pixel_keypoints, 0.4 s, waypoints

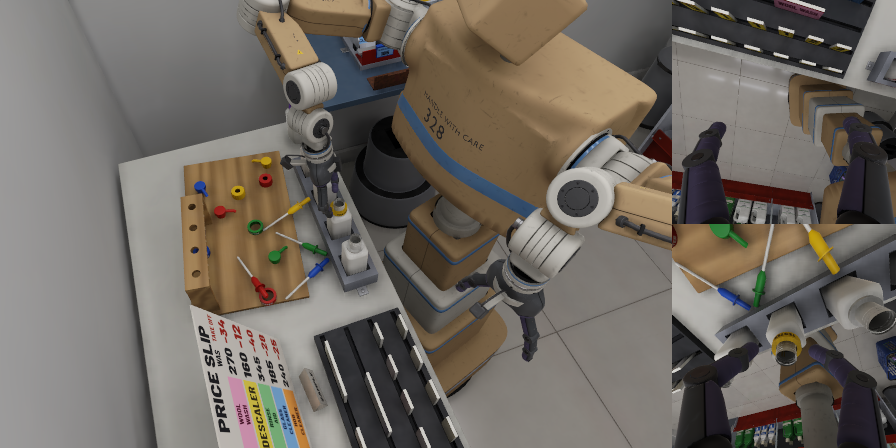R -9 -55 1094, 17 59 79, 18 -80 57, 55, tips 0 -36 146, 0 36 147. L 260 156 790, 0 56 83, -59 -67 46, 126, tips 0 75 146, 0 -74 147. Base. Camera 1876, 0 -56 -83

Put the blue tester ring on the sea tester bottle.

R453418488448494486454453493t500499500i500501500 L678590500625591500689692500
